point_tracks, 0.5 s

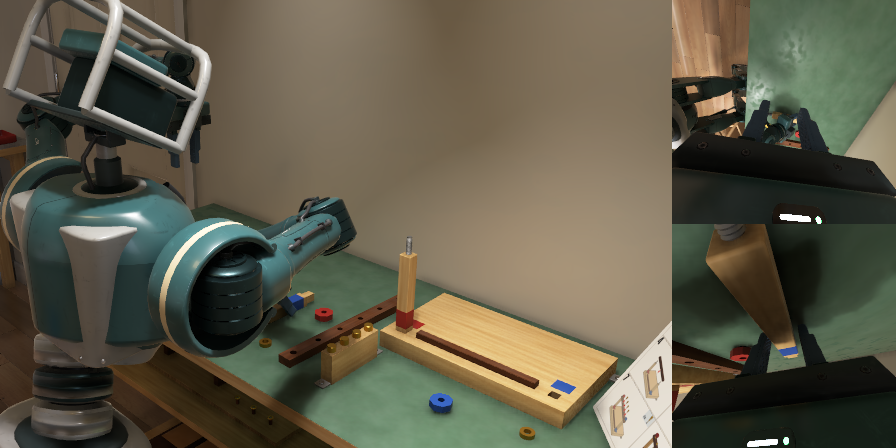R -117 183 1575, 38 62 69, -72 -26 64, 39. L -324 -139 1519, -3 93 37, 69 -25 68, 39. Base. Camera 764, 2 -93 -36
0: (257.4, 274.9, 1.492)
1: (291.2, 309.9, 1.556)
2: (273.4, 301.0, 1.594)
10: (181.1, 102.9, 1.476)
11: (195.4, 155.9, 1.540)
12: (172.4, 161.0, 1.499)
base: (0.000, 0.000, 0.000)

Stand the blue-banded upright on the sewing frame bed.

0: (257.5, 275.1, 1.492)
1: (285.4, 307.0, 1.569)
2: (279.3, 304.0, 1.581)
10: (181.1, 102.8, 1.476)
11: (195.3, 155.8, 1.540)
12: (172.3, 160.9, 1.499)
